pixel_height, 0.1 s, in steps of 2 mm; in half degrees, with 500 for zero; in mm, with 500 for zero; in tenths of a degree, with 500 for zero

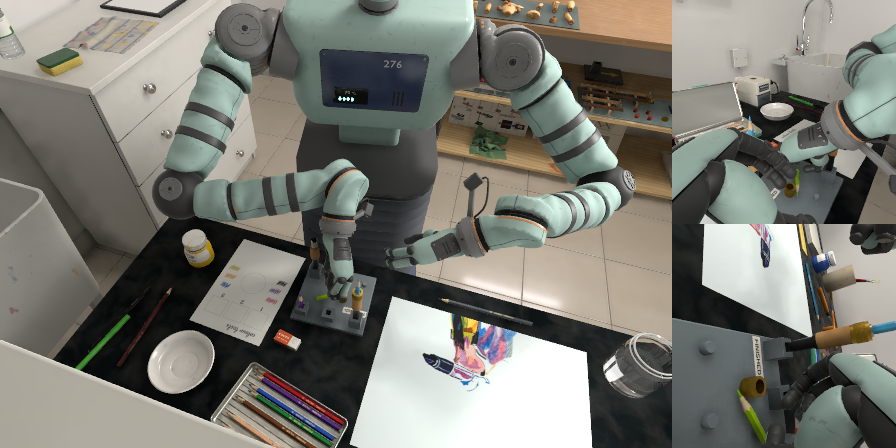R -14 671 421, -37 92 -11, 28 0 -96, 8, tips 14 25 90, 15 54 91, 5 36 63. L 113 573 444, -45 71 54, 77 0 64, 34, tips 13 -16 104, 20 -62 106, 6 -63 105. Base. Camera 1457, 0 75 66, 100 0 0

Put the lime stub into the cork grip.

R327290390500500500499t500500500i500500500m501500500 L399247442500500500501t500500500i500500500m500500500 B500500500
